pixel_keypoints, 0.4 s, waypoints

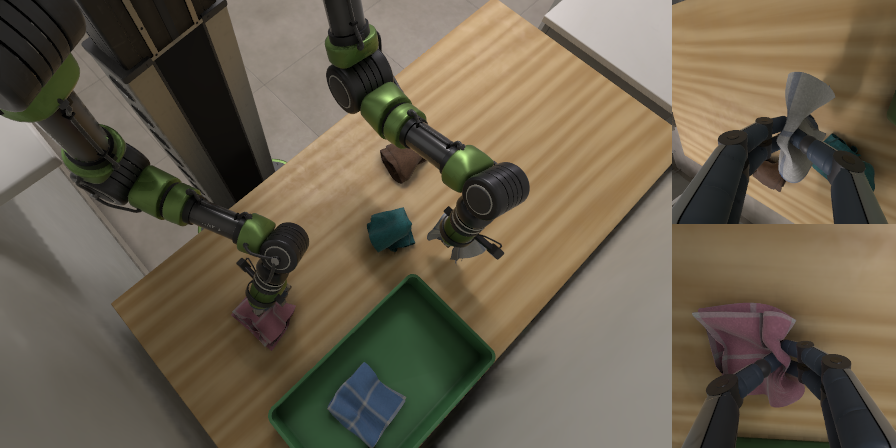R -143 173 939, -2 35 94, 63 -72 28, 0, tips 0 -8 144, 12 4 147, -12 4 146. L 269 6 857, 32 3 95, -68 70 21, 0, tips 0 11 144, 12 -3 146, -12 -3 147. Base. Camera 1750, 1 -33 -94

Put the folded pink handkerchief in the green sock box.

R413621299437637325444625321t500523487i500479489m500480489 L625500500t500477488i500518490m500520489 B500500500
